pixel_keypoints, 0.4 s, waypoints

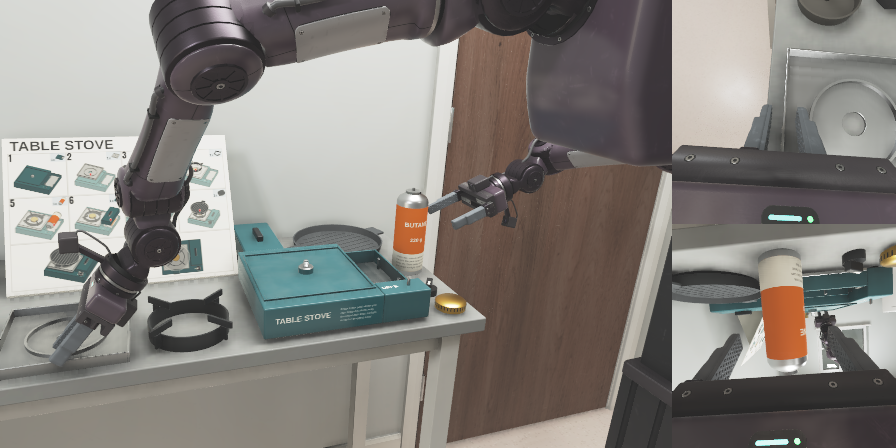R 235 -19 1179, -89 42 -18, 33 32 -89, 96. L -392 180 780, -64 77 5, -32 -32 89, 26. Base. Camera 476, 4 -94 -33

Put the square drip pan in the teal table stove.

R653451500594474500621498500 L278606505227694491225706521 B500500500
